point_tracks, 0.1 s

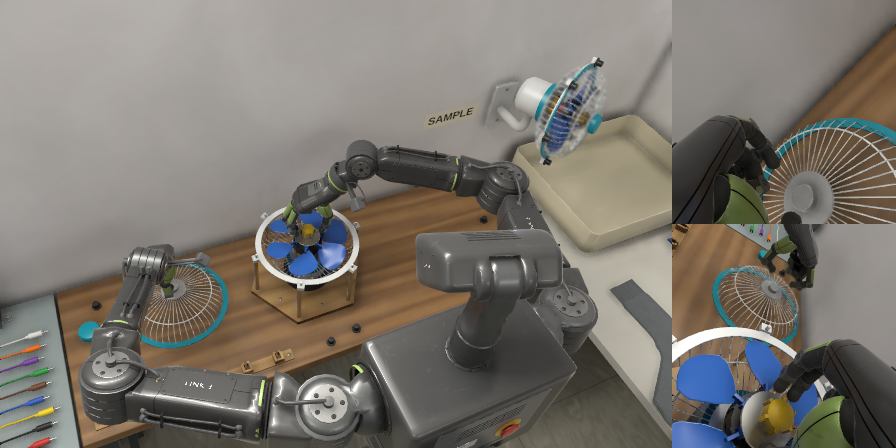R -62 11 1365, -6 66 75, -99 3 -11, 44, tips 15 17 124, 24 77 125, 6 77 125, -10 40 66, -21 39 59. L -374 127 1357, -6 65 75, 20 75 -63, 25, tips 16 -19 107, 16 -75 108, 6 -43 74, -10 -40 66, -21 -39 59. Base. Camera 1222, 6 -65 -76
0: (309.4, 190.8, 1.275)
1: (322.0, 227.4, 1.368)
2: (293.6, 228.3, 1.361)
3: (0.015, 0.017, 0.124)
4: (0.024, 0.077, 0.125)
5: (0.006, 0.077, 0.125)
6: (-0.010, 0.040, 0.066)
7: (-0.021, 0.039, 0.059)
10: (160.5, 246.0, 1.267)
11: (169.4, 287.5, 1.343)
12: (168.8, 271.3, 1.372)
13: (0.016, -0.019, 0.107)
14: (0.016, -0.075, 0.108)
15: (0.006, -0.043, 0.074)
16: (-0.010, -0.040, 0.066)
17: (-0.021, -0.039, 0.059)
base: (0.000, 0.000, 0.000)

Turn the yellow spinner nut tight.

0: (309.3, 190.7, 1.275)
1: (320.7, 224.6, 1.374)
2: (293.9, 231.2, 1.355)
7: (-0.020, 0.039, 0.059)
10: (160.5, 245.9, 1.267)
11: (169.4, 287.5, 1.343)
12: (168.9, 271.1, 1.372)
13: (0.016, -0.018, 0.107)
15: (0.006, -0.044, 0.075)
16: (-0.010, -0.040, 0.067)
17: (-0.021, -0.039, 0.060)
